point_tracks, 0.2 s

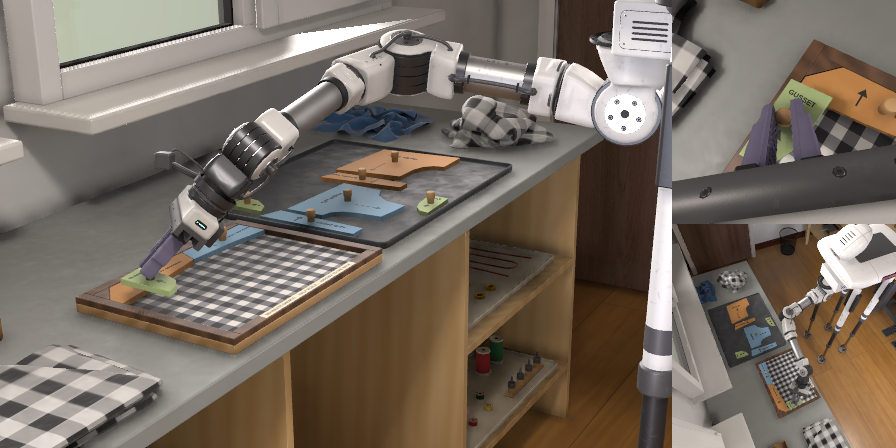R -267 61 1611, -66 74 13, -19 -33 92, 14. Base. Camera 670, -3 -94 -33
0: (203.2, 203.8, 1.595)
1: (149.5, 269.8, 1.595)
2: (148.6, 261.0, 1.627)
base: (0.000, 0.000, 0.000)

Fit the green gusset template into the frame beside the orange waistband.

0: (204.2, 212.8, 1.600)
1: (150.5, 276.8, 1.607)
2: (150.0, 271.5, 1.626)
